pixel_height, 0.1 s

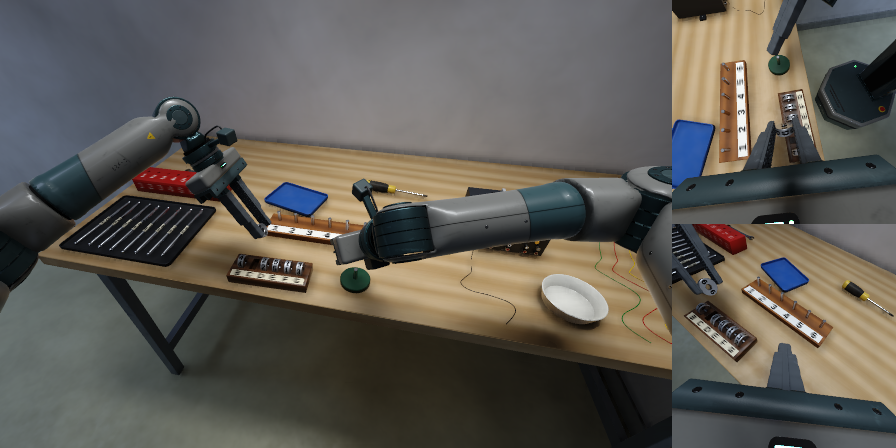R 27 460 472, -24 73 63, 93 0 36, 0. L -166 432 513, 48 87 -12, -21 -2 -98, 31. Camera 555, 0 64 77, 100 0 0

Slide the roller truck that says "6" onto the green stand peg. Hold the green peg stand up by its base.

R348249093500496500523 L263224130497503489487
